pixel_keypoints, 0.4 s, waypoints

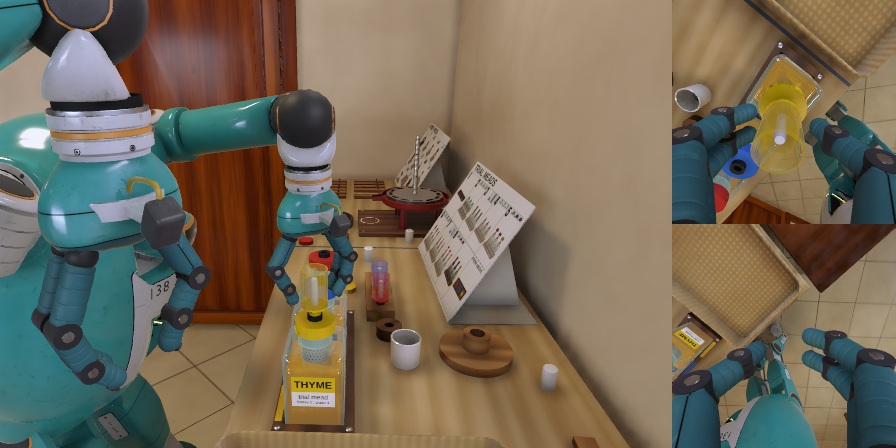R -148 92 355, 0 94 33, -67 25 -70, 32, tips 0 -25 145, 12 24 146, -12 24 146. L -32 91 664, 2 93 36, -86 20 -47, 47, tips 0 32 145, 12 -32 146, -12 -33 146. Base. Camera 544, 0 -94 -34

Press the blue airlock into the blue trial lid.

R278452500337659504265707495t500501500i500500500m500500500 L473460494452593491499573496t500504500i500496500m500497500 B500500500
